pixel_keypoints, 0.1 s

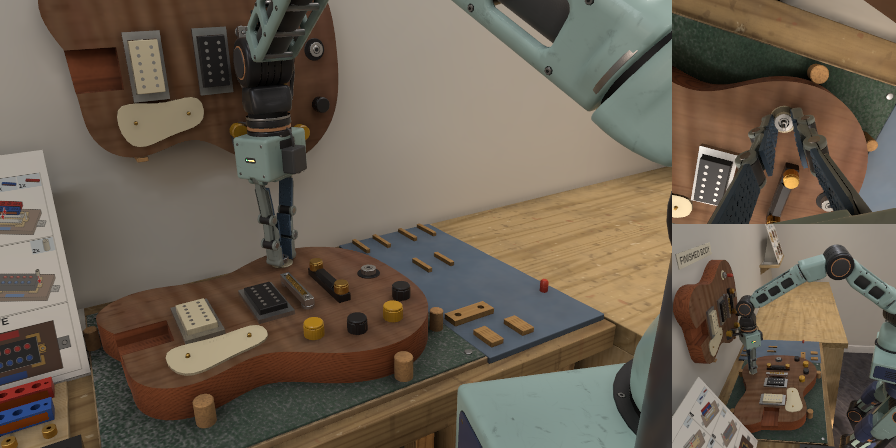R -86 39 837, 5 93 36, 52 -33 79, 20. Base. Camera 412, -5 -93 -36

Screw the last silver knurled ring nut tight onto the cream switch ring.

R437425501434540510453532492 B500500500
